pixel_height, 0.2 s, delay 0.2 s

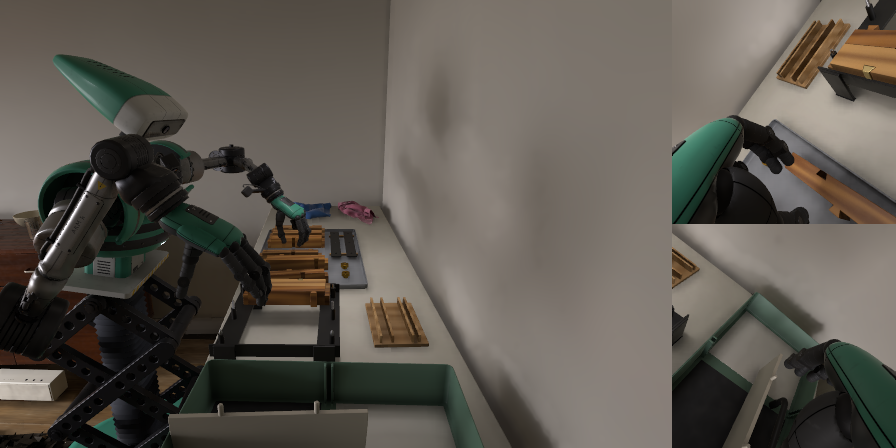R -163 269 528, 0 100 0, 100 0 3, 96, tips 15 -12 123, 21 106 124, 4 106 125, -13 107 122, -28 104 102. L -132 423 1169, 4 100 1, -92 3 38, 41, tips 15 -19 125, 24 -75 125, 6 -75 126, -10 -40 66, -22 -39 60. Base. Camera 566, 0 30 95, 100 0 0

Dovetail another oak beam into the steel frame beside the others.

R221290297t500500500i500500500r500500500 L297229142499436501499t500500500i500500500m500500500r499499500l500500500 B500500500
